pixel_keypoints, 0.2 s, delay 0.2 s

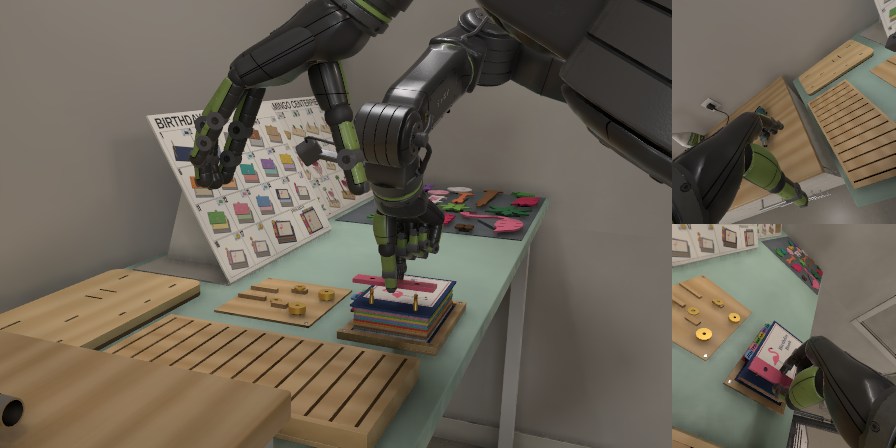R 76 70 900, -2 97 22, 37 -20 91, 7, tips 15 32 124, 15 63 125, 6 45 62, -10 42 56, -22 42 51. L -40 -39 563, -2 97 23, 96 8 -27, 96, tips 15 12 123, 21 -106 124, 4 -106 125, -13 -107 122, -28 -104 102. Base. Camera 331, 2 -97 -23

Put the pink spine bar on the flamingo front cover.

R560452502555591505560585499t502524490i504477490m500500500r500500500l500500500 L451197500519433500386420500 B500500500
